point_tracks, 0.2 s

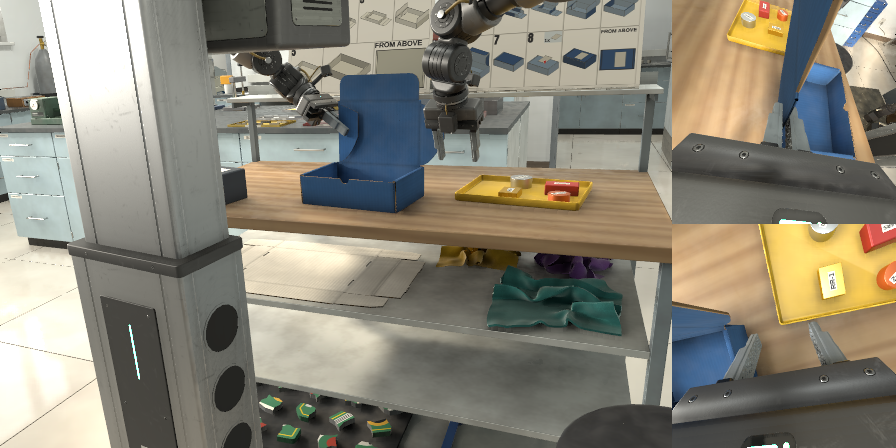R 263 -150 1198, 23 78 58, 86 11 -49, 64. L 23 -231 1368, 71 64 -29, -55 23 -81, 6. Base. Camera 331, -5 -95 -29
0: (451.1, 102.3, 1.129)
1: (438.6, 152.1, 1.219)
2: (476.6, 154.0, 1.178)
10: (310.5, 100.5, 1.403)
11: (341.6, 129.2, 1.357)
12: (347.3, 128.2, 1.378)
base: (0.000, 0.000, 0.000)

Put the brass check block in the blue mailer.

0: (482.5, 104.5, 1.137)
1: (467.6, 153.8, 1.227)
2: (506.6, 155.5, 1.186)
10: (310.4, 100.7, 1.403)
11: (342.2, 129.4, 1.360)
12: (346.5, 128.6, 1.376)
